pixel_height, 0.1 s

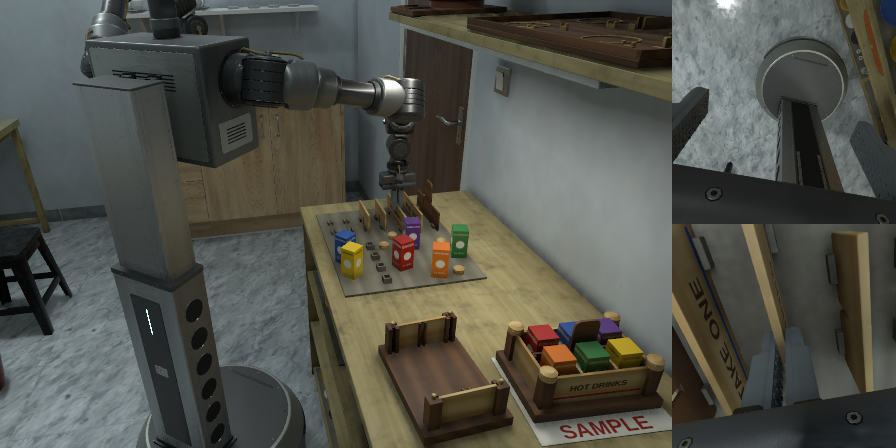R 184 705 1496, 0 100 0, -98 0 -19, 5. L -429 350 1578, 0 100 0, 88 0 -47, 110. Base. Camera 770, -1 46 89, 100 2 0

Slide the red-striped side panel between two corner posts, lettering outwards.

R396200086500500500495 L202097421 B500500500
